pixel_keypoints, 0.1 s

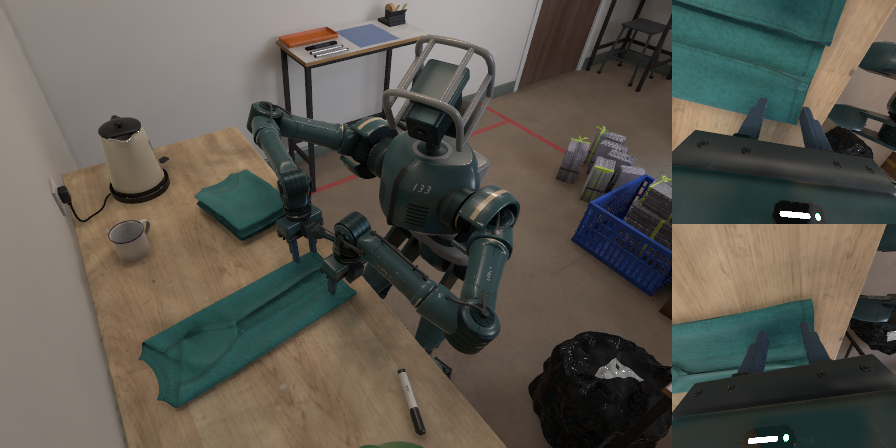R -81 76 1167, 8 81 58, 75 -43 50, 45. L 12 146 1096, -11 64 76, 75 -45 49, 46. Base. Camera 1767, 0 -74 -67

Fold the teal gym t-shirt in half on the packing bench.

R465485506462549506482533504 L510545501514578501494598502 B500500500
